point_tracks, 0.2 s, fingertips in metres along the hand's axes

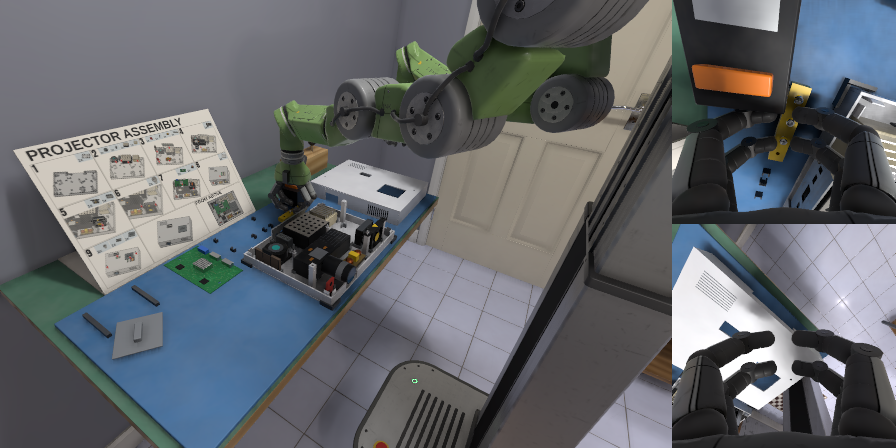R 199 -258 1101, -6 85 53, 97 -7 22, 16, tips 18 -16 130, 18 16 130, -18 16 130, -18 -16 130. L -122 -41 961, -6 84 53, 95 21 -23, 14, tips 18 15 131, 18 -15 131, -18 -15 130, -18 15 130. Base. Camera 506, 6 -84 -53
0: (402.1, 106.1, 1.037)
1: (391.0, 144.1, 1.097)
2: (401.2, 143.9, 1.105)
3 thumb: (0.018, -0.016, 0.130)
4 index: (0.018, 0.016, 0.130)
5 middle: (-0.018, 0.016, 0.130)
6 ring: (-0.018, -0.016, 0.130)
10: (291.6, 169.6, 0.897)
11: (297.5, 209.9, 0.957)
12: (286.5, 207.5, 0.965)
13 thumb: (0.018, 0.015, 0.131)
14 index: (0.018, -0.015, 0.131)
15 middle: (-0.018, -0.015, 0.130)
16 ring: (-0.018, 0.015, 0.130)
base: (0.000, 0.000, 0.000)

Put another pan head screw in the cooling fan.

3 thumb: (0.018, -0.016, 0.131)
4 index: (0.018, 0.015, 0.130)
5 middle: (-0.018, 0.016, 0.131)
6 ring: (-0.018, -0.016, 0.131)
10: (291.5, 170.2, 0.898)
11: (297.4, 210.4, 0.958)
12: (286.4, 208.0, 0.966)
13 thumb: (0.018, 0.015, 0.130)
14 index: (0.018, -0.015, 0.130)
